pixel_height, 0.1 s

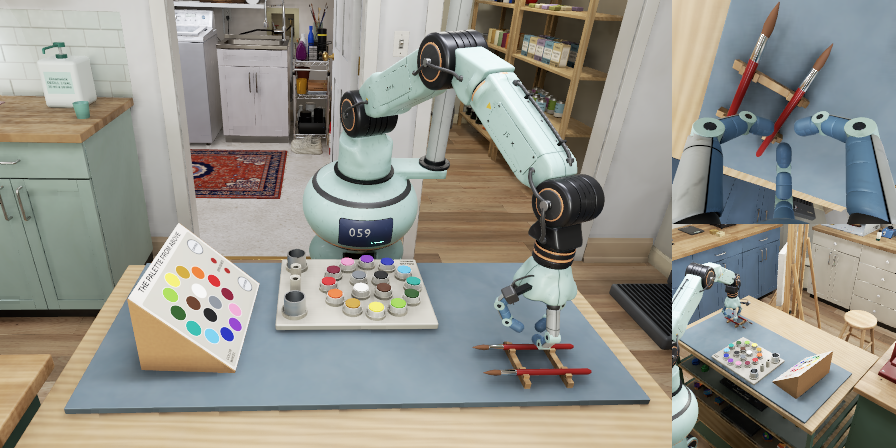R 350 537 655, 0 100 0, -5 0 100, 26, tips 0 -21 133, 18 11 133, -18 10 133. Base. Camera 591, 1 45 89, 100 -3 0

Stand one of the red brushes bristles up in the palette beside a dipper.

R526341038500501500501t500500500i500500500m500500500 B500500500
